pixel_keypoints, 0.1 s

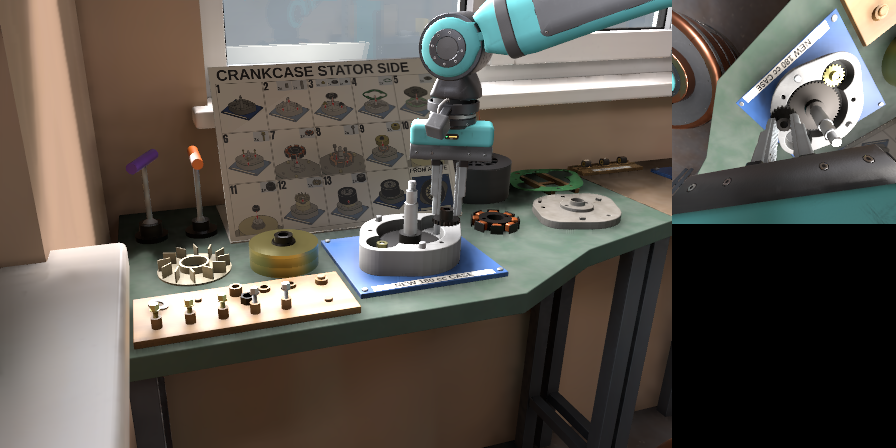R 161 -27 894, 0 93 36, -98 -6 16, 19. Base. Camera 396, -1 -93 -36

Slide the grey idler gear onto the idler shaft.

R606345563609461562595460559 B500500500
